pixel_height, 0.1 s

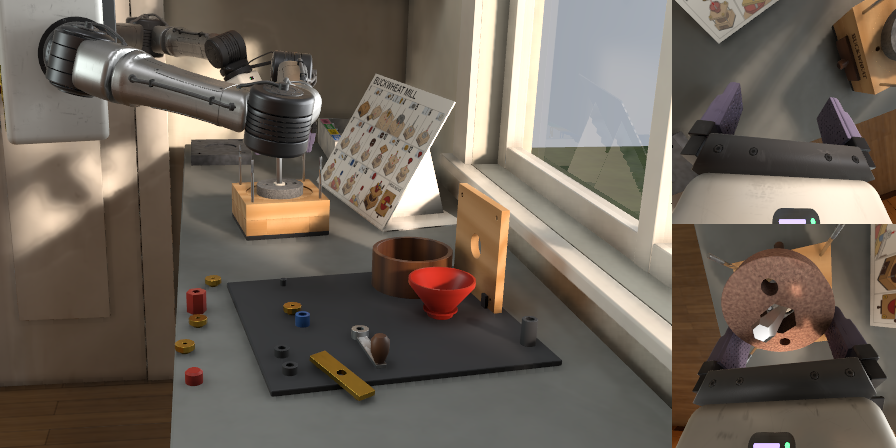R -101 382 1760, -12 89 44, 96 0 27, 94. L -168 383 2044, 47 87 -18, -36 0 -93, 94. Base. Camera 563, 1 30 95, 100 -2 0

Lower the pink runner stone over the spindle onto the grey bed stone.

R281158149501500500490 L259116180500500500500 B500500500
